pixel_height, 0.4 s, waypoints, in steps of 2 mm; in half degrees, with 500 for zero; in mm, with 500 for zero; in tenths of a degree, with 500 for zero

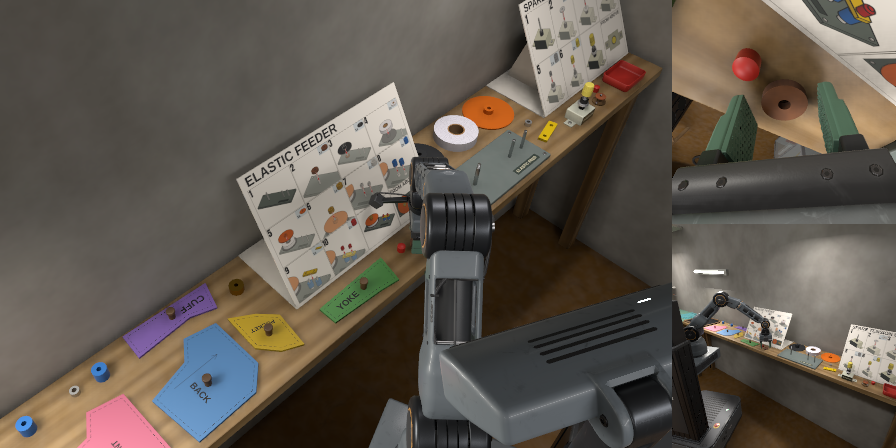R 184 1083 909, 0 100 0, 2 0 100, 56. Base. Camera 1906, 0 75 66, 100 0 0

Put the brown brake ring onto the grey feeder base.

R419238408
